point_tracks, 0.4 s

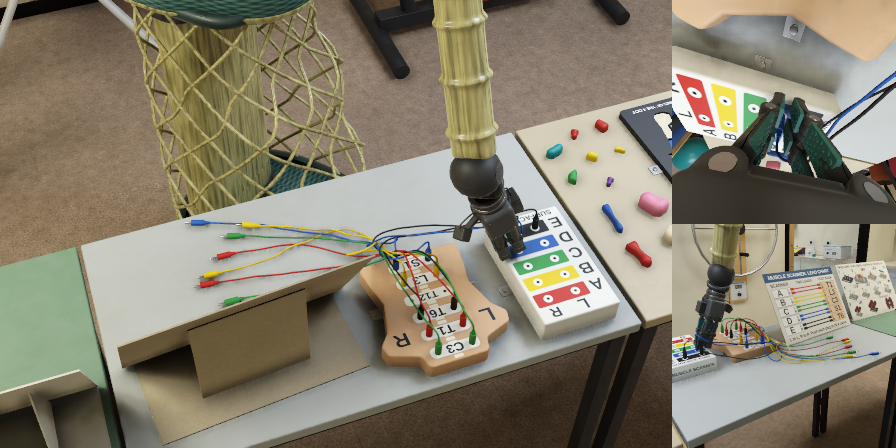R 316 37 1822, 36 53 76, -32 -70 64, 11. Camera 1464, -2 -67 -74
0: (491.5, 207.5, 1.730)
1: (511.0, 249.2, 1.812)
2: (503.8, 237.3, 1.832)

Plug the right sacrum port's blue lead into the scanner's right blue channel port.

0: (491.8, 207.5, 1.731)
1: (512.5, 252.0, 1.808)
2: (501.6, 234.2, 1.837)
